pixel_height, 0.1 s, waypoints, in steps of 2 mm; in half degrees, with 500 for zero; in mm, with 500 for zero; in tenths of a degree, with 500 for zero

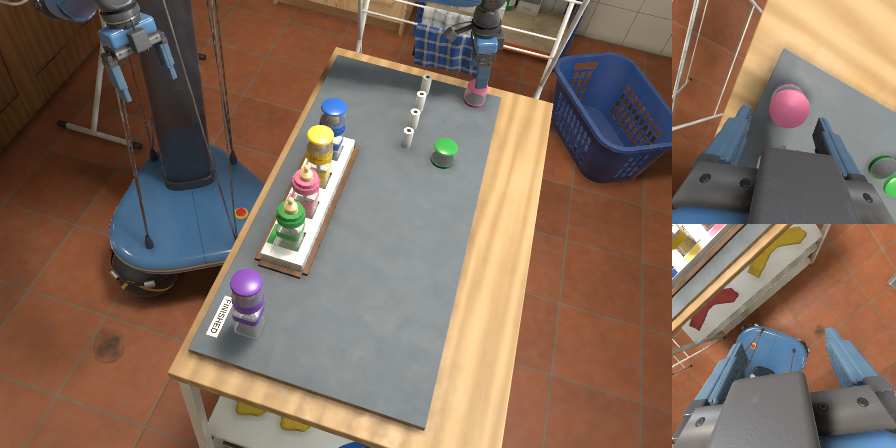R -309 840 960, 23 95 -23, -72 0 -70, 94. L 438 1008 1262, 14 99 0, -1 0 -100, 76. Base. Camera 1950, 6 80 60, 100 -7 0

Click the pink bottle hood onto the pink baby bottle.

R146082555500500500500 L482073468500501499500 B500500500
